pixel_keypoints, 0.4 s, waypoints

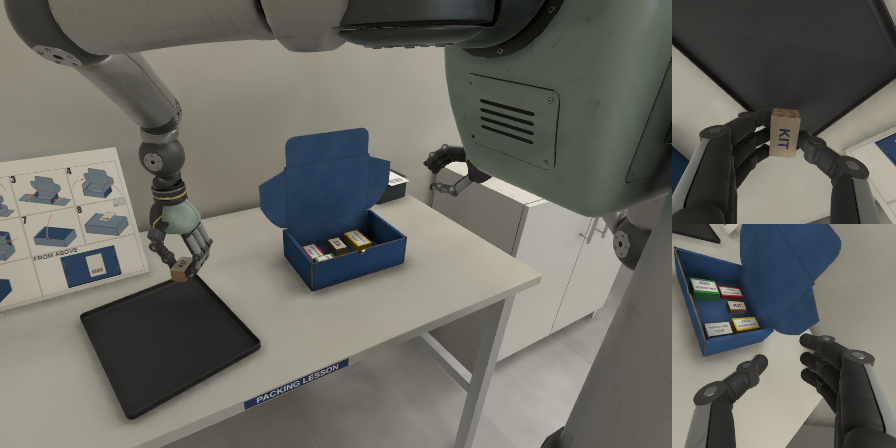R 241 -117 994, -80 20 56, 3 -92 39, 37, tips 0 -28 145, 23 26 147, 0 26 147, -23 27 146. L -314 81 842, -2 87 49, -99 -7 9, 25, tips 0 22 144, 23 -21 147, 0 -21 147, -23 -21 147. Base. Camera 577, 2 -88 -48

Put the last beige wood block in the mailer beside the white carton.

R647406501t500500500i500500500m500500500r500500500 L418463495414544490429542500t500489496i500506498m500507498r500507498 B500500500
